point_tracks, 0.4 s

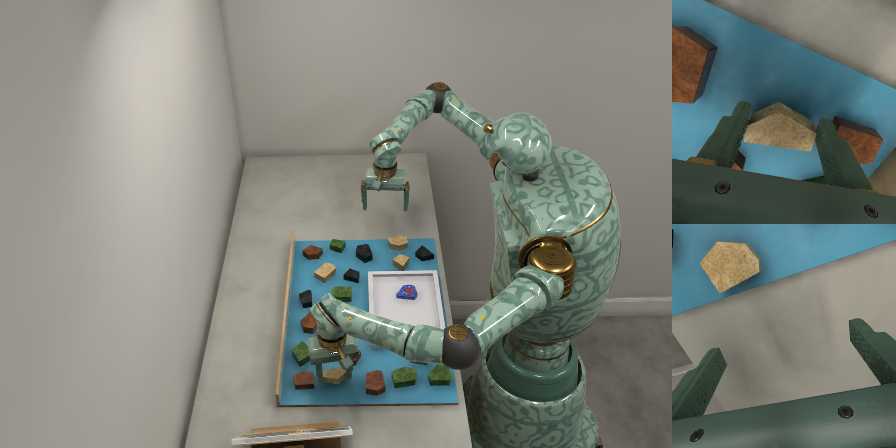R 148 -54 2115, 5 78 62, -99 -3 11, 110. L -3 362 1695, 4 78 62, -99 13 -10, 58. Base. Camera 1379, -4 -78 -62
0: (384.2, 171.8, 2.041)
1: (406.0, 205.4, 2.108)
2: (362.6, 204.3, 2.122)
10: (331.4, 339.8, 1.621)
11: (317.7, 376.3, 1.691)
12: (349.8, 371.4, 1.699)
base: (0.000, 0.000, 0.000)

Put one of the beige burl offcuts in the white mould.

0: (384.2, 171.7, 2.041)
1: (406.0, 205.4, 2.108)
2: (362.6, 204.3, 2.122)
10: (336.2, 322.8, 1.629)
11: (323.2, 359.4, 1.700)
12: (353.6, 355.4, 1.706)
